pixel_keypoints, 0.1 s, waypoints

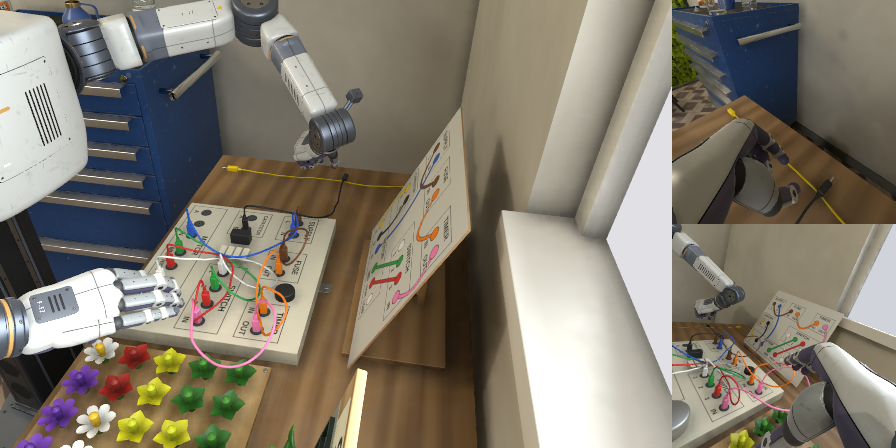R -260 109 639, 21 36 91, 84 -54 2, 96, tips 15 -12 123, 21 106 124, 4 106 125, -13 107 122, -28 104 102. L -23 -146 1184, 31 43 85, 80 37 -47, 14, tips 15 -26 124, 15 -67 126, 6 -43 74, -10 -40 66, -22 -39 60. Base. Camera 661, 2 -80 -60

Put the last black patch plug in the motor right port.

R227593499t500500500i500500500r500500500 L472363504497412502483403505t500500500i499500500m500499500r500500499l501500498 B500500499
